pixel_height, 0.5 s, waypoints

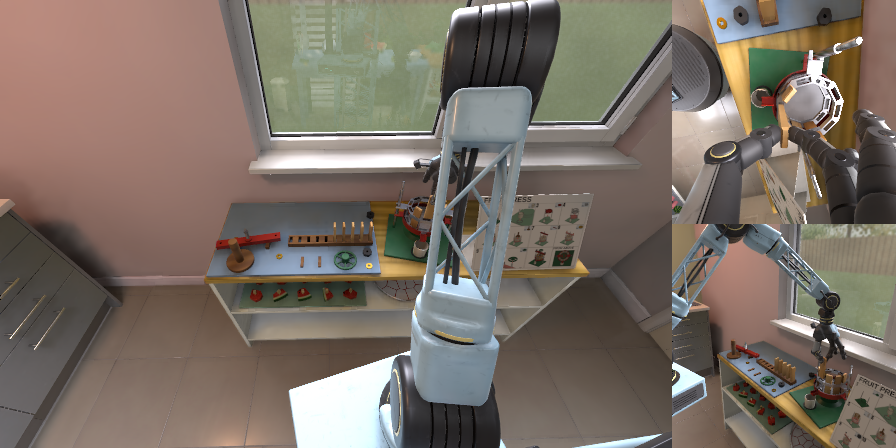R 355 649 751, 1 100 6, 21 -6 98, 4, tips 0 -15 175, 30 98 175, 0 13 178, -30 98 176. Camera 919, 0 72 69, 100 0 0

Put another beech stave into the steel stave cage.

R431204231502501500496t500513494i500501499m500478490r500500500
